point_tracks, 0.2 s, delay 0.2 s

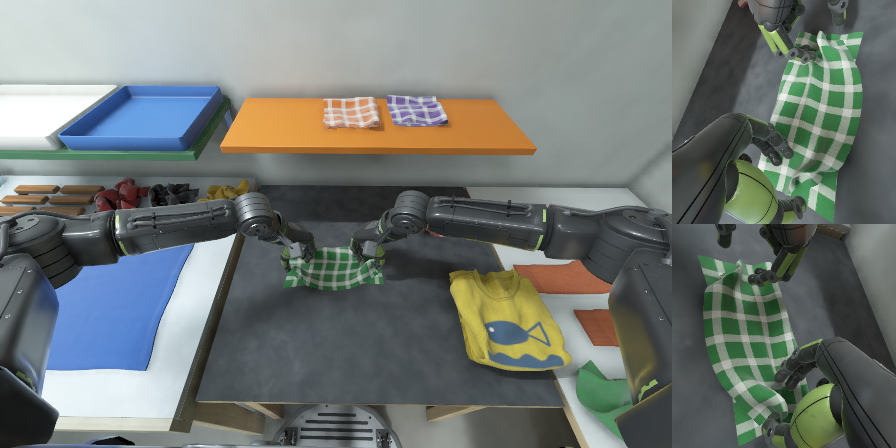R 86 93 664, 15 75 64, -70 -38 61, 40, tips 15 19 124, 24 74 126, 6 74 125, -10 40 66, -21 39 59. L -99 97 659, -15 75 64, -68 39 -62, 41, tips 15 -19 124, 24 -74 125, 6 -75 125, -10 -40 66, -21 -39 59. Base. Camera 610, 0 -66 -75
0: (365.1, 224.4, 0.587)
1: (377.9, 265.0, 0.646)
2: (359.7, 254.1, 0.682)
3: (0.015, 0.019, 0.124)
4: (0.024, 0.074, 0.126)
5: (0.006, 0.074, 0.125)
6: (-0.010, 0.040, 0.066)
7: (-0.021, 0.039, 0.059)
10: (298.9, 225.7, 0.583)
11: (286.6, 266.9, 0.640)
12: (304.9, 255.4, 0.678)
13: (0.015, -0.019, 0.124)
14: (0.024, -0.074, 0.125)
15: (0.006, -0.075, 0.125)
16: (-0.010, -0.040, 0.066)
17: (-0.021, -0.039, 0.059)
base: (0.000, 0.000, 0.000)

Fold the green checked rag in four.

0: (373.7, 227.5, 0.570)
1: (380.2, 266.2, 0.642)
2: (361.6, 252.9, 0.672)
3: (0.015, 0.020, 0.124)
4: (0.024, 0.075, 0.126)
7: (-0.021, 0.039, 0.060)
10: (290.1, 229.3, 0.565)
11: (284.3, 268.5, 0.636)
12: (303.0, 254.6, 0.668)
13: (0.015, -0.019, 0.125)
16: (-0.010, -0.041, 0.066)
